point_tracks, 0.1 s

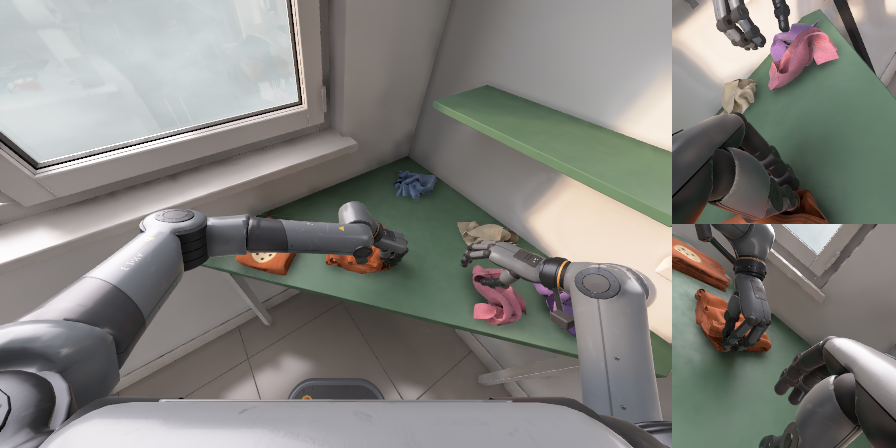R 350 118 556, -15 46 88, -55 -77 31, 42, tips 17 18 123, 26 76 125, 6 76 125, -15 76 121. L 165 112 677, 8 63 78, -99 11 1, 0, tips 16 -39 125, 24 -52 125, 6 -52 125, -13 -47 121. Base. Head 0 50. Camera 1407, 0 -64 -77
0: (517.8, 254.1, 0.451)
1: (485.5, 281.0, 0.547)
2: (466.9, 260.1, 0.566)
3: (0.017, 0.018, 0.123)
4: (0.026, 0.076, 0.125)
5: (0.006, 0.076, 0.125)
6: (-0.015, 0.076, 0.121)
10: (394.6, 237.2, 0.584)
11: (386.4, 260.5, 0.678)
12: (392.9, 259.7, 0.677)
13: (0.016, -0.039, 0.125)
14: (0.024, -0.052, 0.125)
15: (0.006, -0.052, 0.125)
16: (-0.013, -0.047, 0.121)
base: (0.000, 0.000, 0.000)
head: (0.001, 0.881)

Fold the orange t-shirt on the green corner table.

0: (517.8, 254.1, 0.451)
1: (485.5, 281.0, 0.546)
2: (466.8, 260.1, 0.566)
3: (0.017, 0.017, 0.123)
5: (0.006, 0.076, 0.124)
10: (392.3, 236.3, 0.582)
11: (385.9, 259.7, 0.675)
12: (392.6, 258.9, 0.674)
13: (0.021, -0.073, 0.109)
14: (0.022, -0.032, 0.116)
15: (0.006, -0.043, 0.120)
16: (-0.012, -0.047, 0.121)
